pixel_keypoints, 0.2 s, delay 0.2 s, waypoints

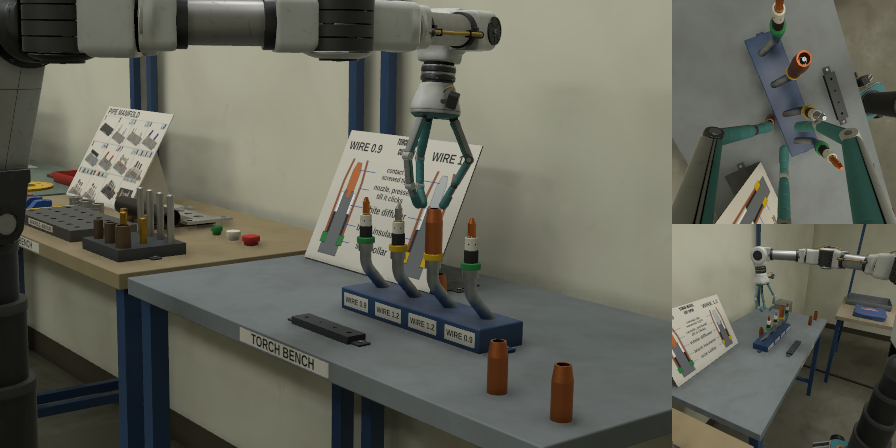R 158 -38 1903, -7 100 4, -96 -8 26, 37, tips 0 -25 200, 21 13 200, -21 12 200. Base. Camera 482, 1 -99 -17

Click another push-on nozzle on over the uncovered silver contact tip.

R606413517615517516586513509t500500500i501500500m500500500 B500500500
